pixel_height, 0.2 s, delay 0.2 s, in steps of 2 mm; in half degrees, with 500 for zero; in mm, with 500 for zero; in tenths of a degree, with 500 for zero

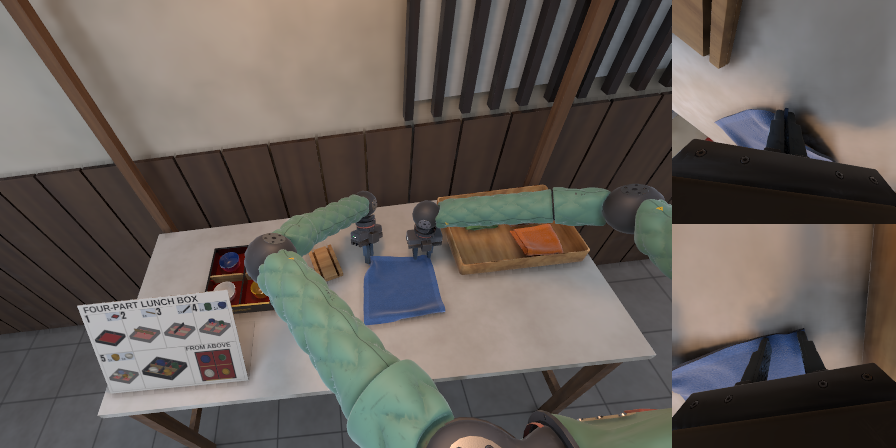R 197 1055 777, 0 100 0, 100 0 6, 37. L 9 1050 767, 3 88 -47, 73 30 61, 3. Base. Camera 1878, -8 74 67, 99 10 0

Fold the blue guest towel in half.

R422254412500501500503 L367258415500499500523
